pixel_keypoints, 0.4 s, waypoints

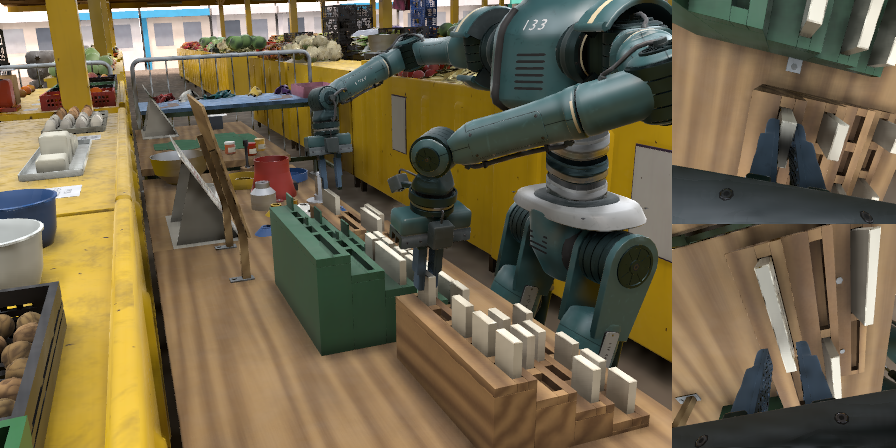R -11 -102 1628, 10 99 13, 95 -13 28, 25. L 139 86 1001, -1 90 44, 95 -13 28, 11. Base. Camera 516, -5 -96 -29

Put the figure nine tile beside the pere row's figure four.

L592440495592546493580548496
